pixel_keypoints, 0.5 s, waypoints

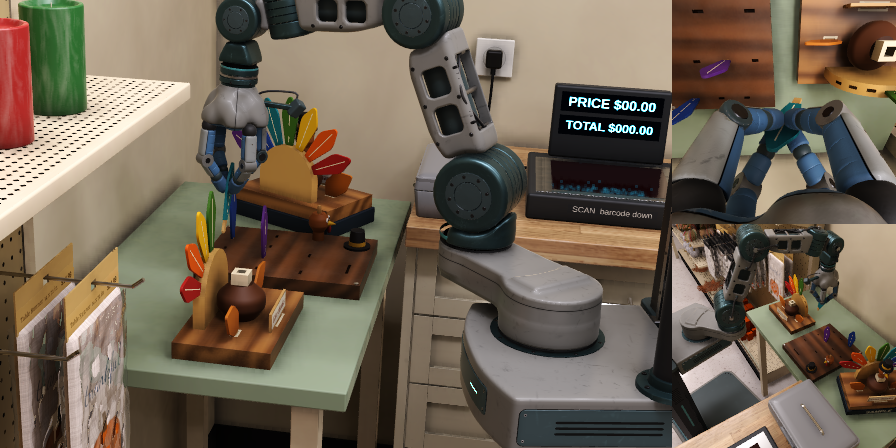R -169 -67 1785, -11 95 31, -82 9 -57, 5, tips 0 -12 156, 13 0 156, 0 12 157, -12 0 157. Camera 721, 4 -94 -33

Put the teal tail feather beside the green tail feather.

R389322451392439447381441448t500512492i480500488m500479486r521500486
